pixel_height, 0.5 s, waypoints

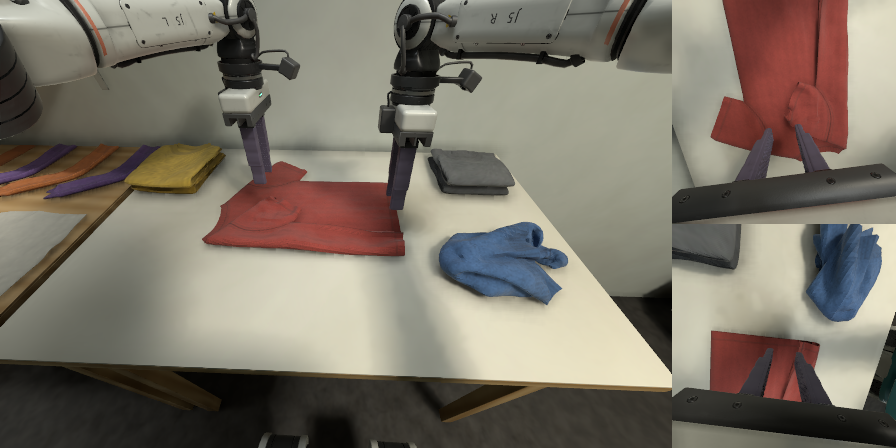R 114 303 370, -1 99 -16, -3 -16 -99, 39. L -157 302 450, -1 100 -9, -4 -9 -100, 40. Base. Head 3 46. Camera 376, 0 72 70, 100 0 0

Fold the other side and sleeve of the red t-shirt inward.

R395185092508500500500 L260163092504500500500
